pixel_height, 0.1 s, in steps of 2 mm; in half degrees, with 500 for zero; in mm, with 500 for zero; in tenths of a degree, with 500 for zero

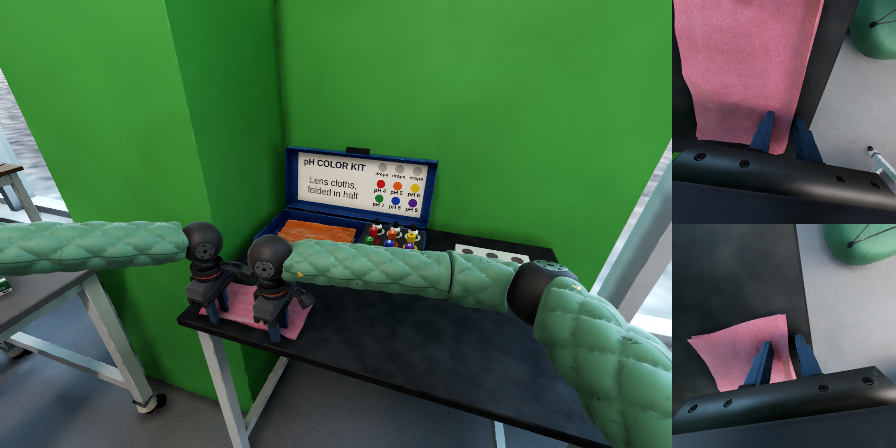R -128 572 505, 0 100 1, -31 1 -95, 31. L -284 572 558, 0 100 1, -31 1 -95, 28. Base. Camera 1385, 0 50 87, 100 0 0

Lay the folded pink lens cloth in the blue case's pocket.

R280327406499500500495 L220310406499500500495 B500500500
